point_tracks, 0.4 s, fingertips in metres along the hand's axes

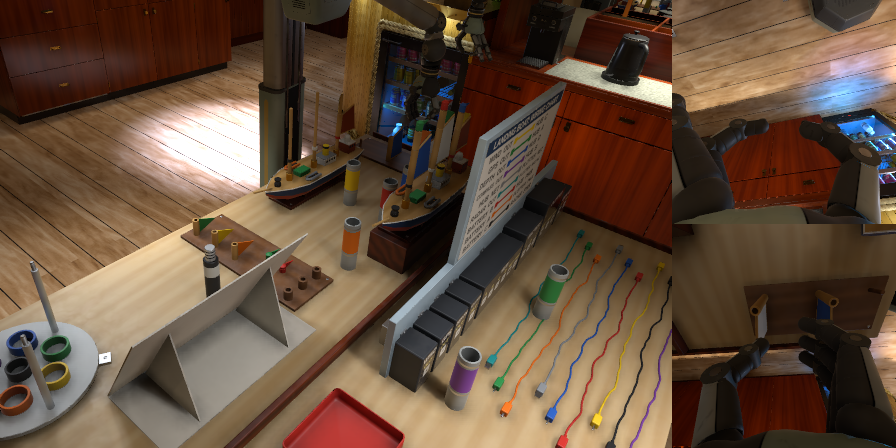R 296 -374 1783, -9 81 57, -79 -41 46, 34, tips 0 -27 145, 23 25 147, 0 25 147, -23 25 147. L 527 -685 2066, -8 82 57, -55 -51 66, 32, tips 0 26 129, 23 -103 129, 0 -24 131, -23 -103 129. Base. Camera 1726, 7 -82 -57
0: (426.3, 82.2, 1.714)
1: (426.6, 118.1, 1.770)
2: (413.2, 113.3, 1.795)
3 thumb: (0.000, -0.027, 0.145)
4 index: (0.023, 0.025, 0.147)
5 middle: (0.000, 0.025, 0.147)
6 ring: (-0.023, 0.025, 0.147)
10: (472.3, 22.5, 1.997)
11: (460.9, 51.6, 2.083)
12: (470.2, 55.3, 2.049)
13 thumb: (0.000, 0.026, 0.129)
14 index: (0.023, -0.103, 0.129)
15 middle: (0.000, -0.024, 0.131)
16 ring: (-0.023, -0.103, 0.129)
base: (0.000, 0.000, 0.000)

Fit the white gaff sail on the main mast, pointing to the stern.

0: (432.9, 97.5, 1.704)
1: (433.3, 133.1, 1.760)
2: (419.5, 128.1, 1.785)
3 thumb: (0.000, -0.028, 0.145)
5 middle: (0.000, 0.025, 0.146)
10: (472.2, 22.4, 1.997)
11: (460.8, 51.5, 2.082)
12: (470.1, 55.3, 2.048)
